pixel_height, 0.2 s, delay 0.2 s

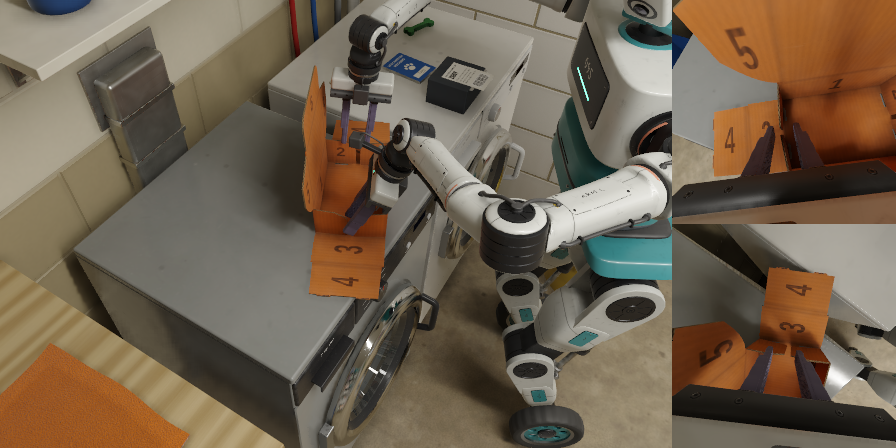R 32 879 1023, -8 100 -3, 99 8 -10, 41. L 19 913 801, -42 91 5, 10 0 99, 34. Base. Camera 962, -1 75 66, 100 1 0

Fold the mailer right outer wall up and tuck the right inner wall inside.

R354139074501500499501 L345227025500500500502
